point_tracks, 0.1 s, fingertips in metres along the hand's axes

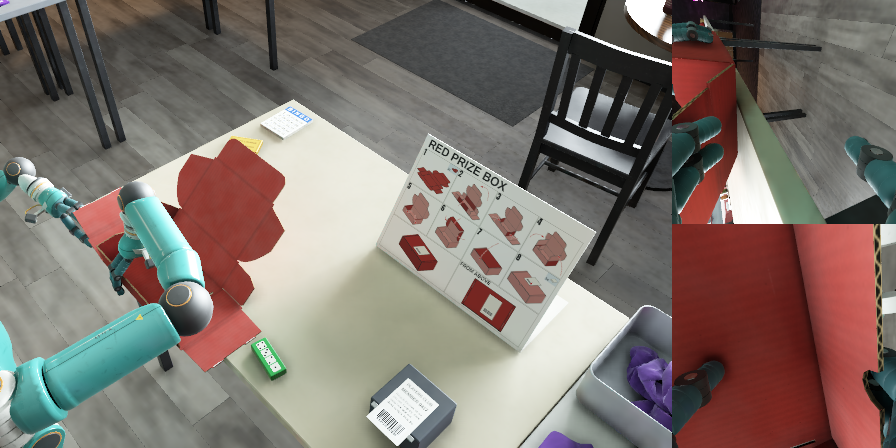R -437 123 1387, -16 74 65, -83 26 -50, 91, tips 0 -55 144, 12 54 147, -12 51 147. L -620 21 1536, 76 65 -3, -35 45 82, 96, tips 0 57 146, 12 -56 147, -12 -56 147. Base. Camera 1913, 2 -70 -72
0: (139.0, 239.0, 1.309)
1: (165.4, 270.1, 1.414)
2: (117.2, 285.1, 1.359)
3 thumb: (0.000, -0.055, 0.144)
4 index: (0.012, 0.054, 0.147)
5 middle: (-0.012, 0.051, 0.147)
10: (52.2, 200.1, 1.539)
11: (87.2, 241.1, 1.583)
12: (88.3, 220.9, 1.488)
13 thumb: (0.000, 0.057, 0.146)
14 index: (0.012, -0.056, 0.147)
15 middle: (-0.012, -0.056, 0.147)
base: (0.000, 0.000, 0.000)

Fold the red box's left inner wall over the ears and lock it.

0: (143.4, 242.5, 1.320)
1: (169.3, 274.1, 1.427)
2: (117.3, 288.8, 1.364)
3 thumb: (0.000, -0.066, 0.144)
5 middle: (-0.012, 0.049, 0.148)
10: (55.4, 182.1, 1.496)
11: (86.2, 226.2, 1.555)
12: (90.2, 213.0, 1.455)
14 index: (0.012, -0.057, 0.147)
